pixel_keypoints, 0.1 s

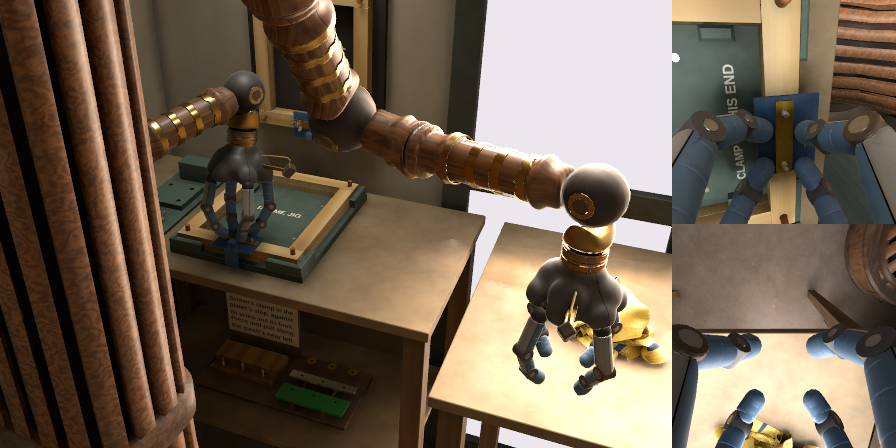R 331 205 1111, 1 85 52, -38 -48 79, 65, tips 0 -42 179, 42 0 179, 0 42 179, -42 0 179. L -203 10 1573, -9 95 31, 38 32 -87, 36, tips 0 28 179, 29 1 178, 0 -27 178, -28 0 179. Base. Camera 895, -1 -85 -52

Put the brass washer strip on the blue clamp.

R737609500744737498706680502t500500500i499500500m500500500r500500500 L392410505394500505387485508t500500500i502500501m500496501r500500500 B500500500
